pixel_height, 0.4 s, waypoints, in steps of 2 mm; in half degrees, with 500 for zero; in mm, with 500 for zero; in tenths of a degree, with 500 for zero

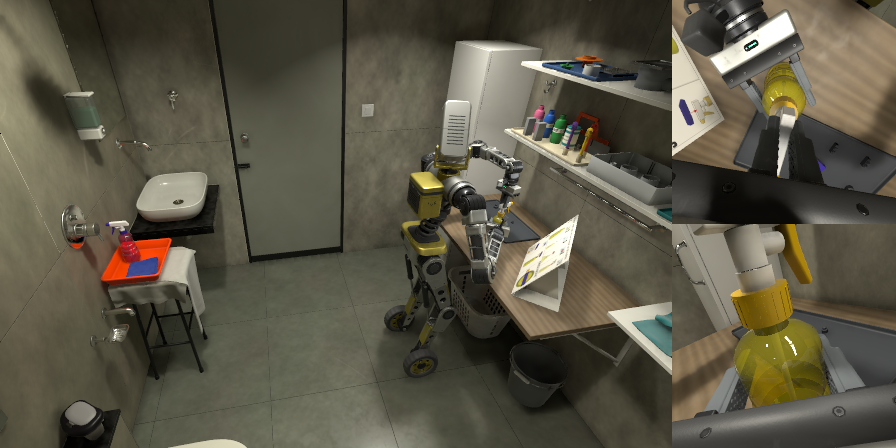R 866 1061 1674, 42 10 90, 91 1 -42, 60. L 857 949 1656, -1 100 -1, -41 0 91, 11. Base. Camera 2003, 0 54 84, 100 0 0

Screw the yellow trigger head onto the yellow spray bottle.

R498221471500501500491 L503204527500499500533
